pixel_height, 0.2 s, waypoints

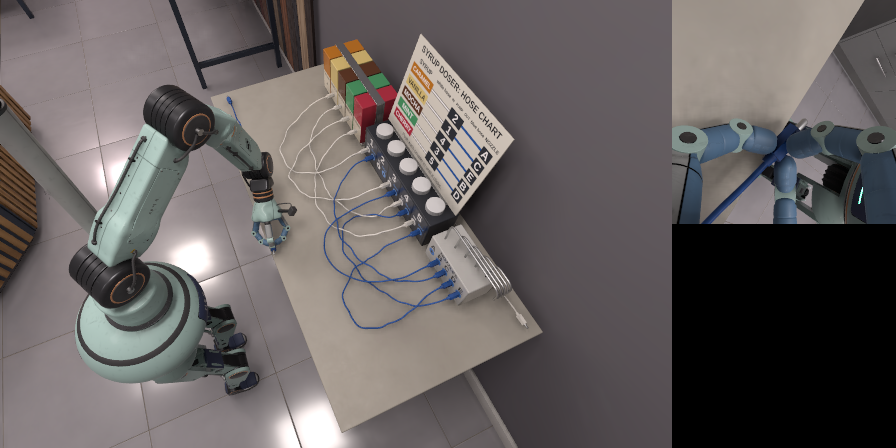R -198 1056 523, 12 76 -64, -79 -32 -52, 12, tips 0 -15 132, 10 5 130, -13 9 132. Base. Camera 1086, 0 87 49, 100 1 0

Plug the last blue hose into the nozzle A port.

R271242051501501500499t500503498i501500501m500497500 B500500500
